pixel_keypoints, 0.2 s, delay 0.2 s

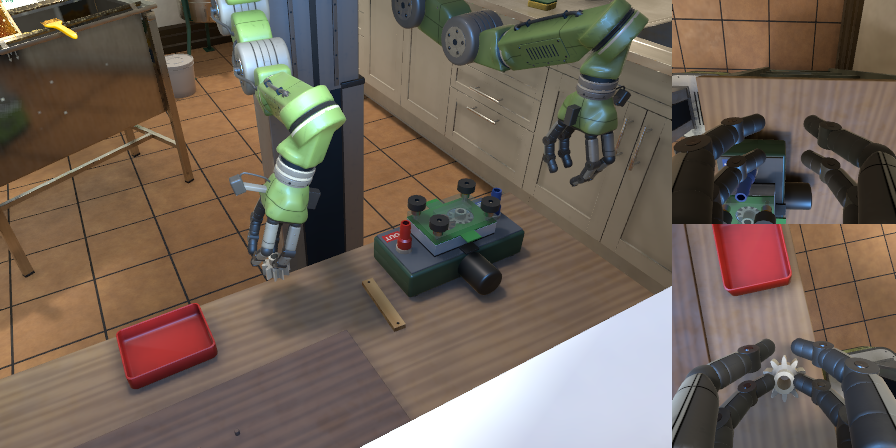R -118 50 872, -34 80 49, -29 -58 76, 13, tips 18 -15 146, 18 14 146, -18 15 147, -18 -16 147. L 432 -99 957, 3 79 61, 45 54 -71, 34, tips 18 25 147, 18 -25 147, -18 -25 147, -18 25 147. Base. Camera 1548, -3 -79 -61

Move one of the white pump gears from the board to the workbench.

R448456499430555497425534501t500500500i500500500m500491497r500510496 L750328498745430496720407500t500500501i500499500m500499500r500501500 B498514500
